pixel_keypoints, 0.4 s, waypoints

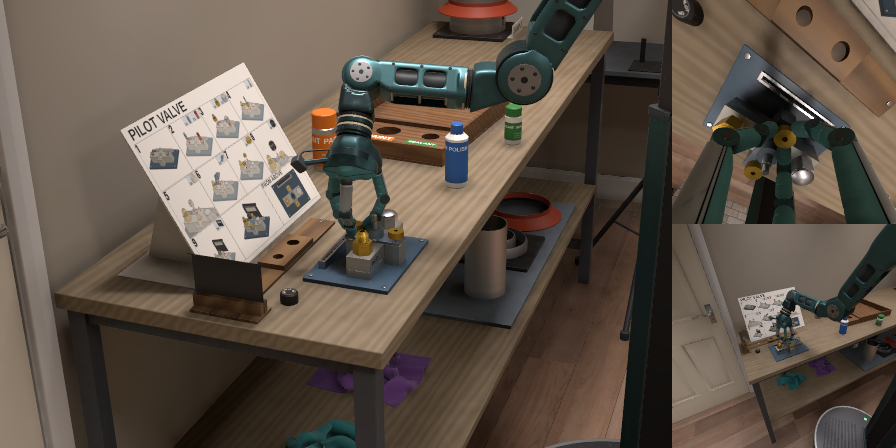R 31 0 1775, 3 91 40, 28 -40 87, 20, tips 0 -17 152, 16 9 152, -17 10 151. Base. Camera 1636, -3 -91 -40

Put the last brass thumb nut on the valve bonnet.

R516398501514506499521490503t500495500i504502500m496503500 B500500500
